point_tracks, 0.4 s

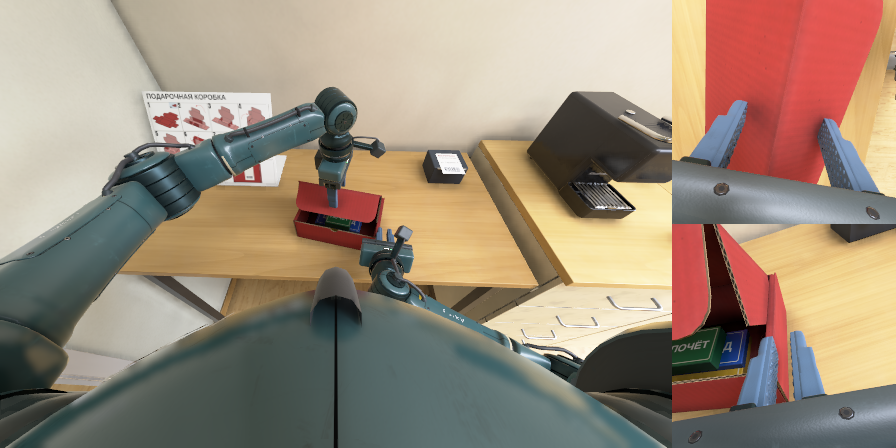R 126 25 582, 16 -47 87, 98 14 -11, 13. L 4 -80 564, 2 55 83, -28 80 -53, 63. Base. Head 0 52. Camera 1371, 0 -62 -79
0: (384.8, 260.8, 0.478)
1: (376.9, 231.5, 0.584)
2: (389.8, 233.3, 0.580)
10: (335.4, 152.2, 0.464)
11: (331.7, 203.7, 0.542)
12: (340.8, 179.7, 0.585)
base: (0.000, 0.000, 0.000)
head: (0.000, 0.907)

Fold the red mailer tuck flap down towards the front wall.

0: (386.4, 261.7, 0.489)
1: (376.9, 234.0, 0.597)
2: (389.5, 235.4, 0.594)
10: (335.2, 152.8, 0.465)
11: (331.9, 203.9, 0.544)
12: (340.9, 179.9, 0.587)
head: (0.001, 0.907)
